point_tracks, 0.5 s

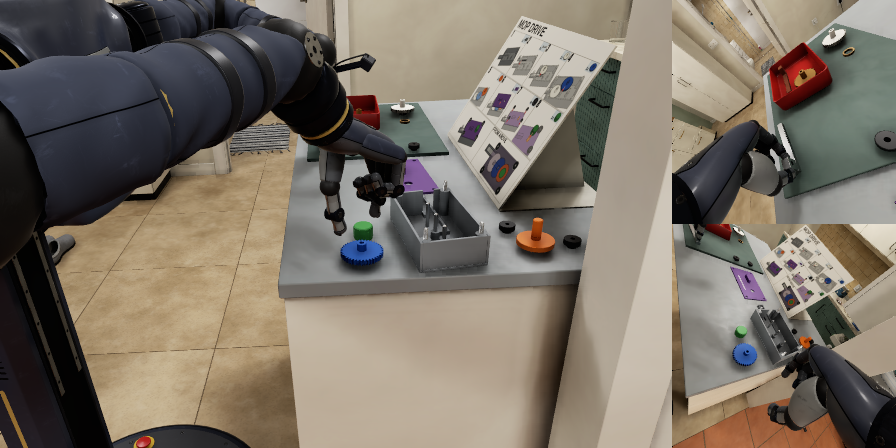R 27 -11 642, 5 89 45, 73 -34 59, 27, tips 15 17 124, 15 75 125, 6 43 74, -10 41 66, -21 39 59. L -31 -192 1188, 4 89 45, 17 44 -88, 3, tips 15 -34 124, 16 -60 126, 6 -43 70, -10 -40 62, -21 -40 56. Base. Camera 1286, -4 -89 -45
0: (354.5, 114.9, 0.588)
1: (343.2, 220.5, 0.628)
2: (371.0, 207.7, 0.656)
3: (0.015, 0.017, 0.124)
4: (0.015, 0.075, 0.125)
5: (0.006, 0.043, 0.074)
6: (-0.010, 0.041, 0.066)
7: (-0.021, 0.039, 0.059)
10: (317.8, 81.0, 1.133)
11: (321.7, 137.6, 1.178)
12: (320.2, 134.5, 1.198)
13: (0.015, -0.034, 0.124)
14: (0.016, -0.060, 0.126)
15: (0.006, -0.043, 0.070)
16: (-0.010, -0.040, 0.062)
17: (-0.021, -0.040, 0.056)
base: (0.000, 0.000, 0.000)

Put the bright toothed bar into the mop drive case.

0: (354.5, 114.8, 0.588)
1: (343.3, 220.3, 0.628)
2: (371.0, 207.6, 0.656)
3: (0.015, 0.018, 0.124)
5: (0.006, 0.043, 0.073)
7: (-0.021, 0.038, 0.059)
10: (317.5, 72.2, 1.125)
11: (321.2, 129.4, 1.170)
12: (319.9, 126.8, 1.188)
13: (0.020, -0.068, 0.107)
14: (0.022, -0.026, 0.108)
15: (0.007, -0.043, 0.065)
16: (-0.010, -0.041, 0.057)
17: (-0.021, -0.041, 0.052)
